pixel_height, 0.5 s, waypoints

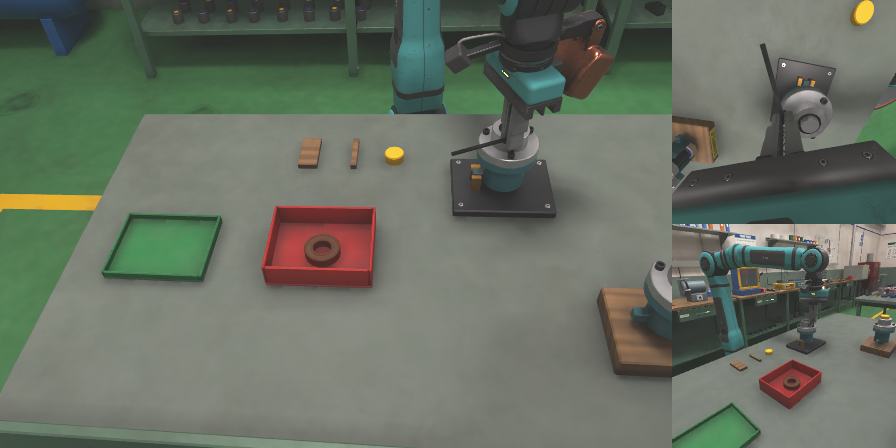R 201 526 641, 1 100 0, -30 0 95, 4. Camera 662, -5 73 68, 100 7 0

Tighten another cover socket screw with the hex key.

R511134136499641500496
